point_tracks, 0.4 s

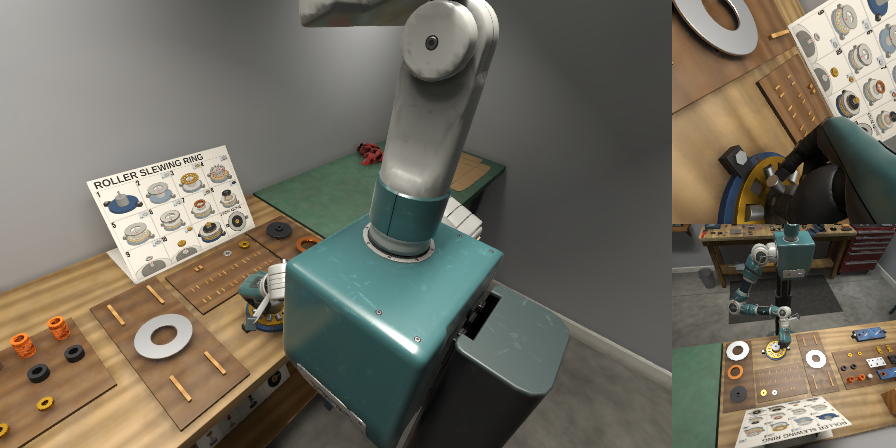R -195 214 892, 3 63 77, -87 -37 33, 2, tips 15 34 124, 16 58 125, 7 44 67, -10 42 59, -22 41 54. Base. Camera 757, 11 -82 -57
0: (248.7, 283.0, 0.799)
1: (262.6, 308.2, 0.888)
2: (255.7, 304.3, 0.896)
3: (0.015, 0.034, 0.124)
4: (0.016, 0.058, 0.125)
5: (0.007, 0.044, 0.067)
6: (-0.010, 0.042, 0.059)
7: (-0.022, 0.041, 0.054)
base: (0.000, 0.000, 0.000)

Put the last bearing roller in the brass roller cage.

0: (249.6, 285.4, 0.801)
1: (263.8, 310.4, 0.890)
2: (257.8, 306.7, 0.897)
3: (0.016, 0.039, 0.123)
4: (0.017, 0.054, 0.124)
5: (0.007, 0.044, 0.068)
6: (-0.010, 0.042, 0.060)
7: (-0.021, 0.040, 0.055)
